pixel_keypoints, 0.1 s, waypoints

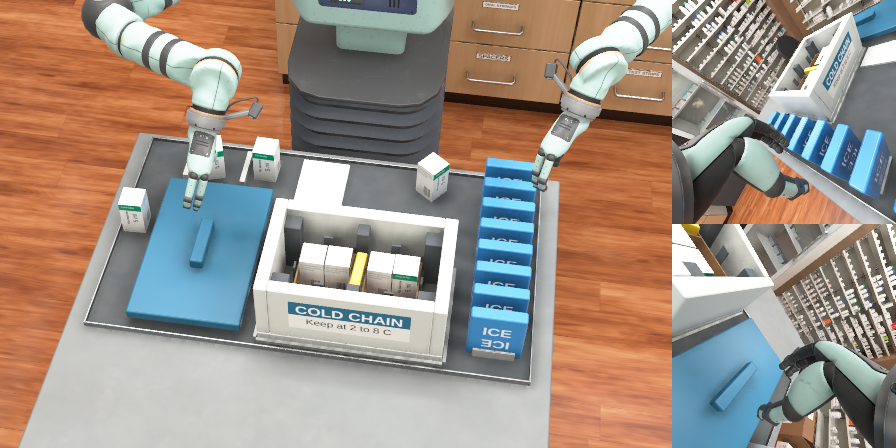R -235 -57 1906, -21 62 76, -14 75 -65, 52, tips 13 7 105, 18 72 106, 3 71 106. L 355 -87 1878, 0 64 77, 55 -64 54, 48, tips 13 -9 105, 18 -69 106, 4 -70 106. Base. Camera 1579, 0 -65 -76

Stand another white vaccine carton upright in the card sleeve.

R324363521320408520309457519t500500500i500500500m500500500 L720345500718403500700439500t500500500i500500500m500500500 B500500500
